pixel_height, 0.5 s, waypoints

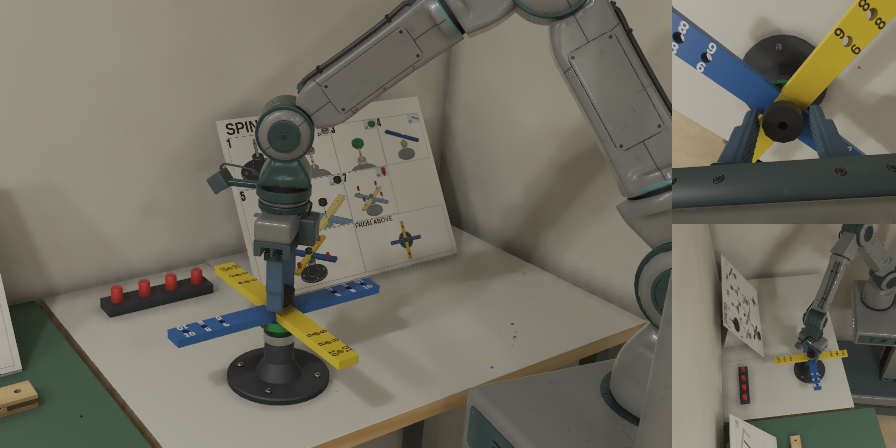R -47 513 1042, 0 100 0, 19 0 98, 48. Camera 641, 2 37 93, 100 -5 0

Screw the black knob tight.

R280292127500370499500
